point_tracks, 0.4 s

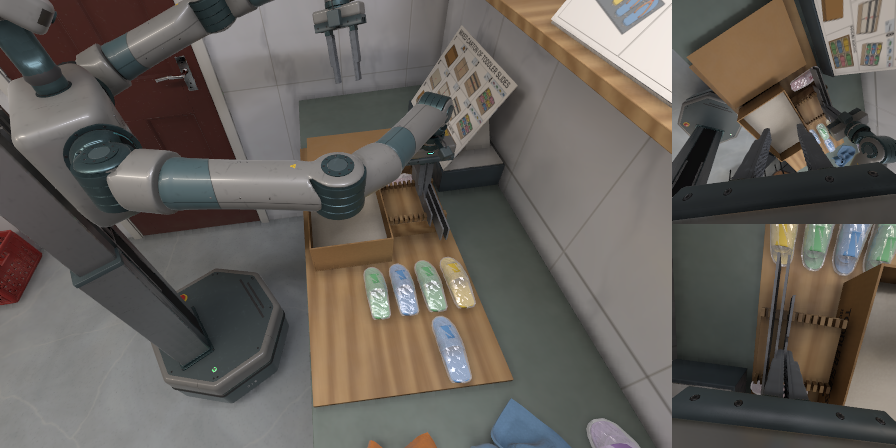R 251 -100 971, 9 64 76, -99 13 1, 3. L 33 -407 920, 17 88 45, 92 2 -39, 48. Base. Camera 1631, -8 -64 -76
0: (425.7, 156.2, 0.879)
1: (424.8, 188.3, 0.970)
2: (417.0, 189.3, 0.971)
10: (339.7, 26.5, 0.866)
11: (358.6, 74.1, 0.907)
12: (335.7, 77.9, 0.934)
base: (0.000, 0.000, 0.000)

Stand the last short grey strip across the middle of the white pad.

0: (427.0, 146.1, 0.855)
1: (425.2, 180.2, 0.946)
2: (418.2, 181.1, 0.946)
10: (339.5, 26.4, 0.866)
11: (358.5, 73.9, 0.907)
12: (335.6, 77.8, 0.934)
